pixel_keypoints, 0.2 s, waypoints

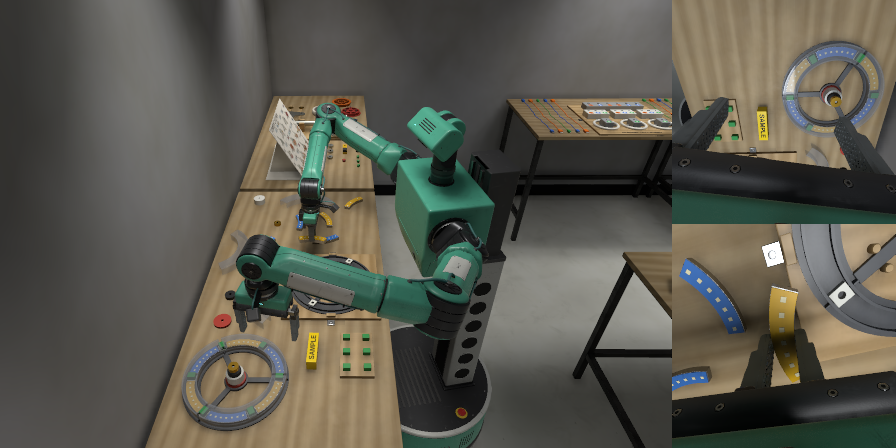R -89 45 1696, 1 81 58, -10 58 -81, 23. L -150 236 991, 1 82 58, -98 -12 18, 110. Base. Camera 1104, -1 -82 -58

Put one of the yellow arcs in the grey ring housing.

R486485483487522478487527489 L427598500 B500500500
